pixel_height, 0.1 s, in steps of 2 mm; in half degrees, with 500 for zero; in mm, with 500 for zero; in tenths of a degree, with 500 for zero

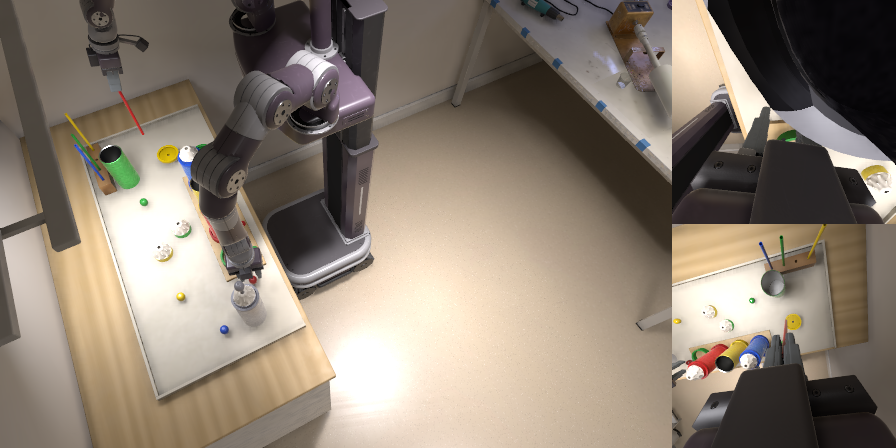R -603 918 918, -21 97 -9, -41 -1 91, 7. L -247 1237 491, 0 100 1, -98 1 -21, 39. Base. Camera 2101, 0 88 47, 100 0 0

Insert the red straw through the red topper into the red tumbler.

R127081604500489498498 L249273432500500500500 B500500500
